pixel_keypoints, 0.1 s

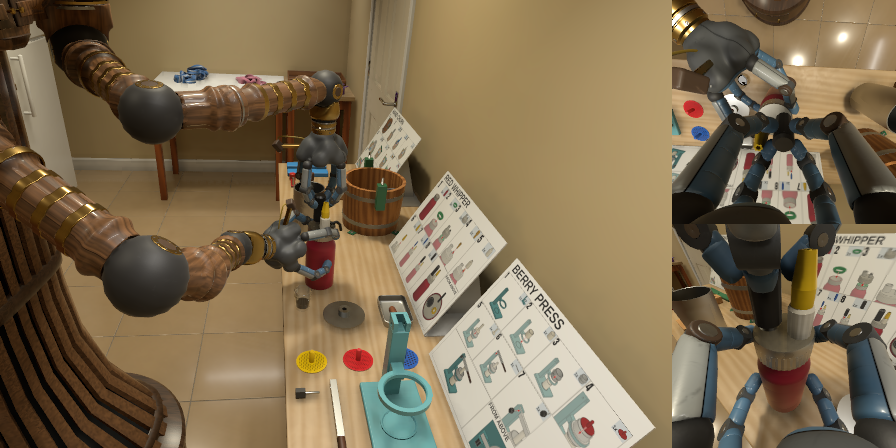R -47 53 1277, 63 0 77, 31 92 -25, 96, tips 0 -59 178, 58 1 178, 5 57 178, -56 -6 178. L -41 -65 1242, -6 88 48, -81 -32 49, 29, tips 0 24 178, 24 0 179, 1 -25 178, -24 0 178. Base. Camera 783, 6 -88 -47

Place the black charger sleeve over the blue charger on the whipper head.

R450532501476503499487556502t502520494i471481489m478473491r525523491 L485396500475457501493466499t500503500i503500500m500498500r497500500 B500500500
